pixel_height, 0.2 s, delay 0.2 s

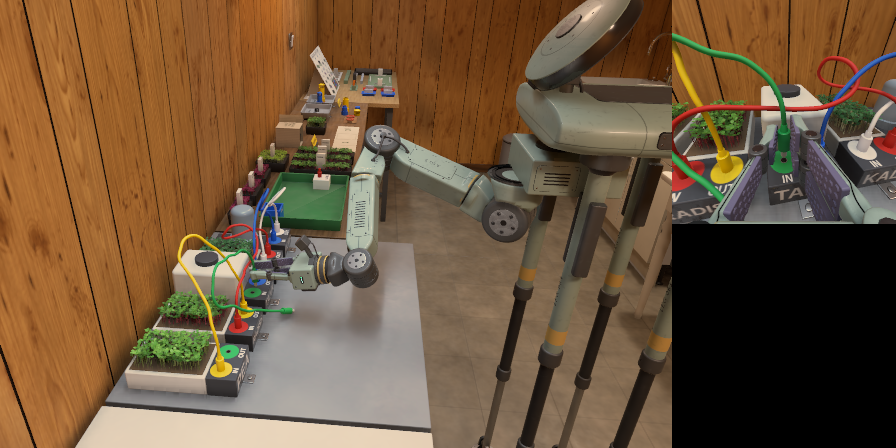R -167 644 1017, -94 21 25, 26 0 97, 14. Base. Camera 751, 1 45 89, 100 -2 0

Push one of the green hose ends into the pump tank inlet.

R256275096500500501486
